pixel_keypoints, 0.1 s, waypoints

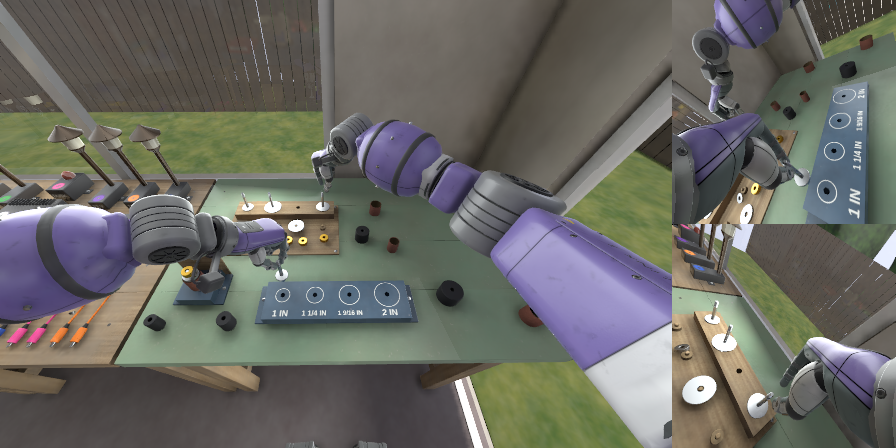R -36 -114 649, -2 64 77, -50 -67 55, 8, tips 15 30 124, 15 63 125, 6 44 74, -10 40 66. L -126 81 473, 3 64 77, -69 57 -44, 0, tips 16 -39 124, 16 -56 125, 6 -44 65, -10 -42 58. Base. Head 0 48. Camera 529, 0 -67 -74

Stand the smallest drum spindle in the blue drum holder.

R484387512488447507481436514t501500501i500500501m500500500r500500500 L421526469434581475443572473t500495498i501506498m500500500r500501501 B500500500 E502499
